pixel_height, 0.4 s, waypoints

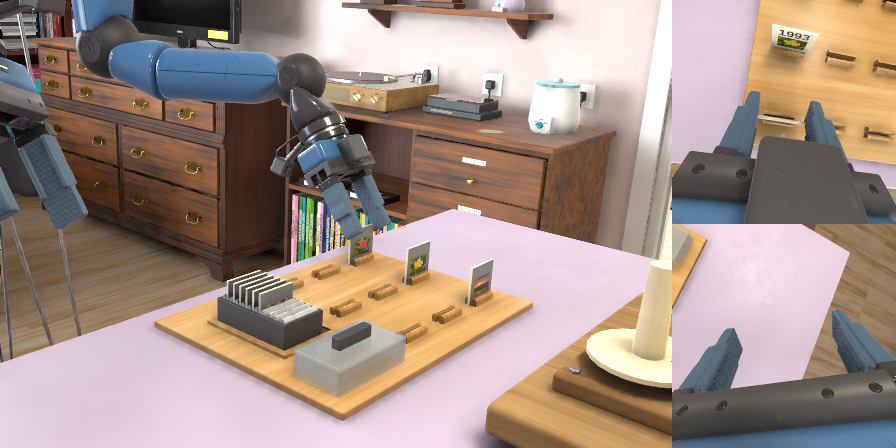R -222 170 560, 48 81 -34, -15 -30 -94, 94. L 54 311 1006, 45 81 -38, -65 0 -76, 49. Camera 378, 1 30 95, 100 -4 0

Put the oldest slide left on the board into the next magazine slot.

R032206207 L355209097502500497496
